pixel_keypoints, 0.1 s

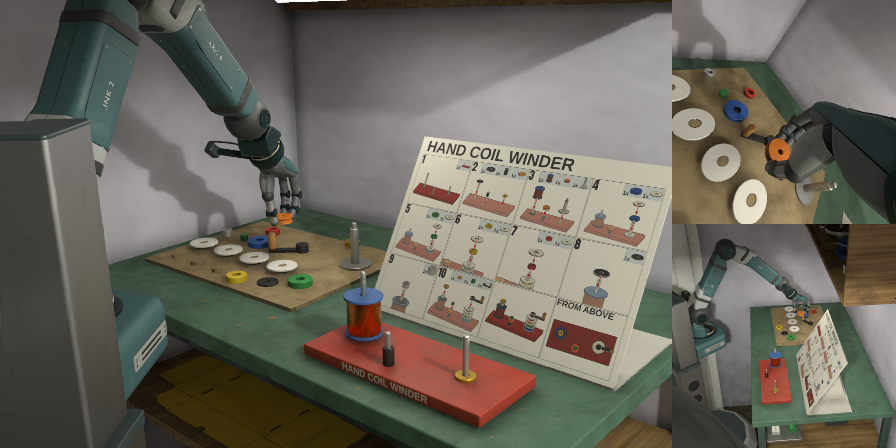R -104 -16 1436, 4 95 30, 45 -29 84, 30, tips 16 23 124, 23 68 125, 6 68 125. Base. Camera 495, -4 -96 -29

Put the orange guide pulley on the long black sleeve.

R450394464448493468459486460t501515497i499494498m500492498
